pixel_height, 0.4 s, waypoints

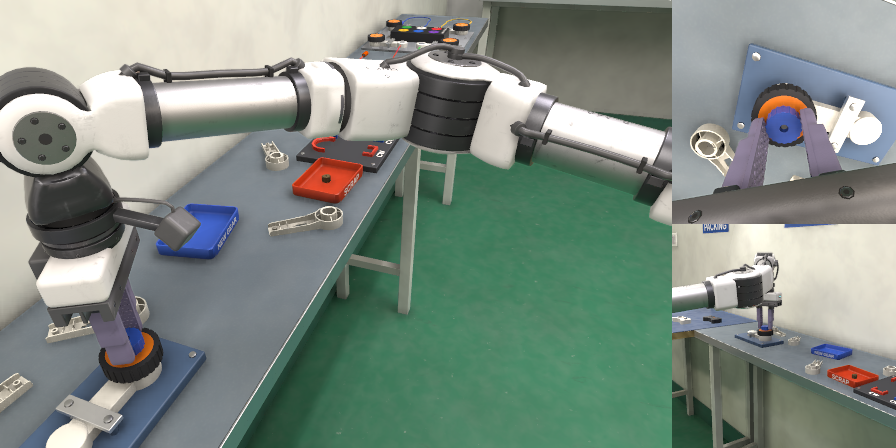R -219 357 338, 0 100 0, 14 0 -99, 29. Camera 424, -2 56 83, 100 3 0

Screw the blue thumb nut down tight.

R124336067500513500471
